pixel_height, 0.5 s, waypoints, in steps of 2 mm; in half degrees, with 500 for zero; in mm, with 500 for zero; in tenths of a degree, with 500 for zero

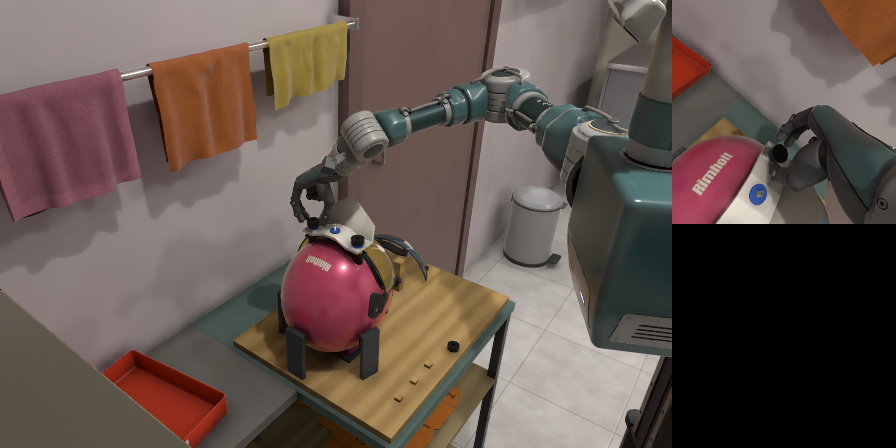R -47 552 991, -1 100 -1, -87 0 49, 32, tips 15 24 124, 24 71 126, 7 70 125, -10 40 66, -21 39 60. Base. Camera 1639, 0 50 87, 100 0 0

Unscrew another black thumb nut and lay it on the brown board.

R311217544500591499501t500500500i500499500m500501500r500500500l500500500 B500500500
